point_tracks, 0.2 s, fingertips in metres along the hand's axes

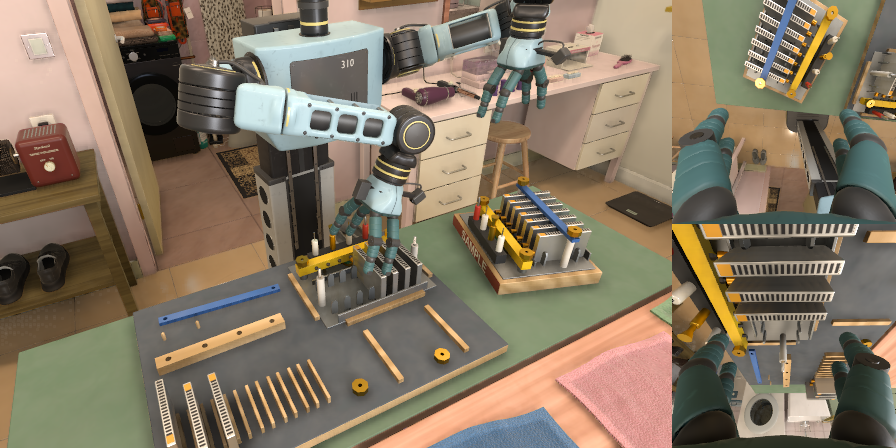R 42 41 795, -33 87 36, 44 48 -75, 112, tips 18 -66 131, 19 66 131, -19 64 132, -19 -64 132. L 353 -235 897, 3 83 56, -85 32 -43, 112, tips 19 66 131, 19 -66 131, -19 -66 131, -19 66 131. Base. Camera 607, -3 -83 -56
0: (383.8, 185.1, 0.751)
1: (341.6, 227.7, 0.844)
2: (377.7, 266.6, 0.745)
3 thumb: (0.018, -0.066, 0.131)
4 index: (0.019, 0.066, 0.131)
5 middle: (-0.019, 0.064, 0.132)
6 ring: (-0.019, -0.064, 0.132)
10: (523.5, 42.6, 0.829)
11: (488.1, 112.7, 0.868)
12: (532.6, 99.2, 0.925)
13 thumb: (0.019, 0.066, 0.131)
14 index: (0.019, -0.066, 0.131)
15 middle: (-0.019, -0.066, 0.131)
16 ring: (-0.019, 0.066, 0.131)
base: (0.000, 0.000, 0.000)

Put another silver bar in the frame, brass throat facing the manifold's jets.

0: (368.6, 186.9, 0.708)
1: (324.2, 231.2, 0.800)
2: (360.1, 273.3, 0.701)
3 thumb: (0.018, -0.065, 0.131)
4 index: (0.019, 0.065, 0.131)
6 ring: (-0.019, -0.065, 0.132)
10: (523.2, 42.5, 0.830)
11: (488.0, 112.6, 0.868)
12: (532.5, 99.0, 0.925)
